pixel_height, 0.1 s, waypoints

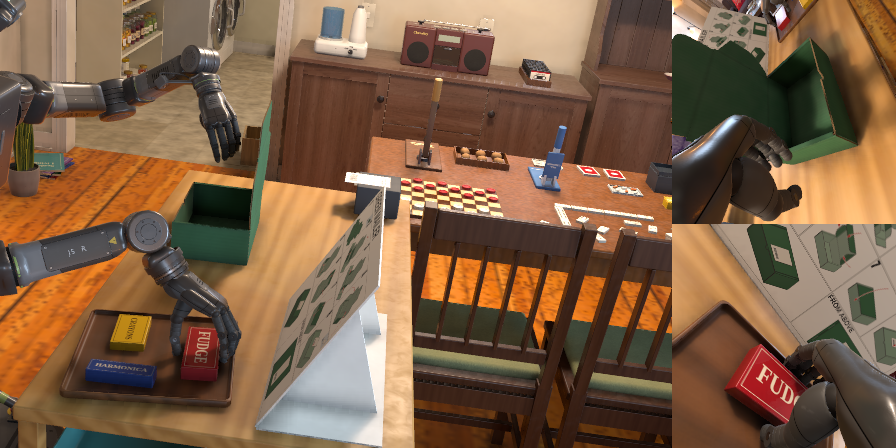R -135 758 1239, 1 98 -21, 100 0 6, 63, tips 15 8 124, 21 86 125, 4 85 125, -12 86 122, -27 87 109. L -203 637 1919, 23 97 8, -33 0 95, 30, tips 15 -24 124, 21 -69 126, 4 -69 125, -12 -70 121, -27 -72 109. Base. Camera 779, 5 38 92, 99 -12 0

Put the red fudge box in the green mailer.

R200349020501500500492t500505500i500494500m500499500r500494500l500494500 L217152142500499500501t500501500i500500500m500500500l500500500 B500500500
